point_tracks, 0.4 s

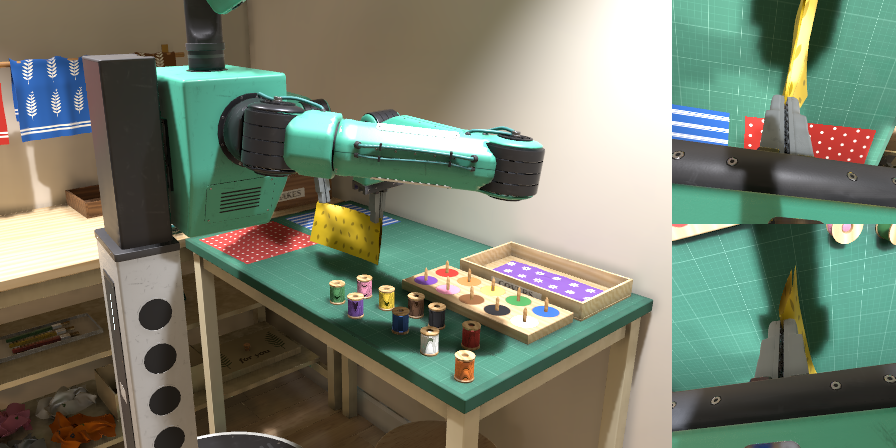R 92 -17 1466, -2 90 43, -81 24 -54, 2. L -30 -66 1628, 13 97 21, -81 23 -55, 2. Base. Camera 1395, -2 -95 -31
0: (378.1, 165.6, 1.414)
1: (379.3, 214.3, 1.472)
2: (371.9, 216.6, 1.460)
10: (316.6, 149.4, 1.603)
11: (319.5, 197.8, 1.622)
12: (326.6, 196.0, 1.634)
base: (0.000, 0.000, 0.000)

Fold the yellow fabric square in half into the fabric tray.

0: (396.2, 156.4, 1.415)
1: (397.4, 205.1, 1.474)
2: (390.8, 207.4, 1.463)
10: (331.5, 141.6, 1.603)
11: (335.9, 189.8, 1.624)
12: (342.2, 187.9, 1.635)
